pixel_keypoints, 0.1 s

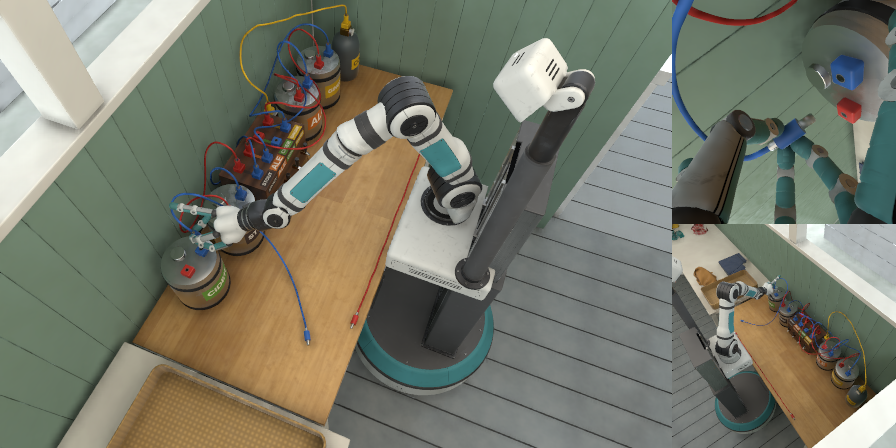R -369 26 1266, -90 23 36, 3 87 -50, 13, tips 0 -14 145, 112 -36 129, 8 13 145, -7 13 145, -99 -31 141. Base. Camera 1395, 0 -51 -86

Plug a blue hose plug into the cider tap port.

R397499504362505505359525502t500533471i500500500m484473477r515473477l500500500
